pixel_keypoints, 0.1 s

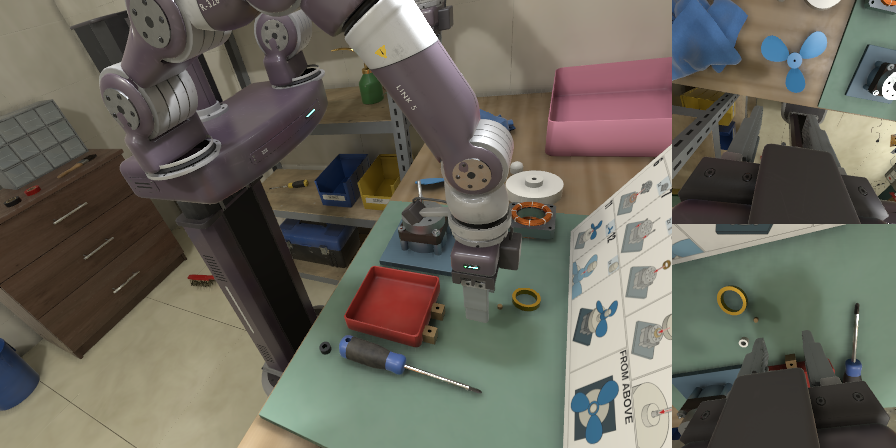R 205 104 512, 25 78 57, -45 62 -65, 45. L 203 -325 768, 23 79 58, -45 61 -65, 52. Base. Camera 497, -24 -79 -57

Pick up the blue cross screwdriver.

R608531476619602480607656478 L589176500 B500500500
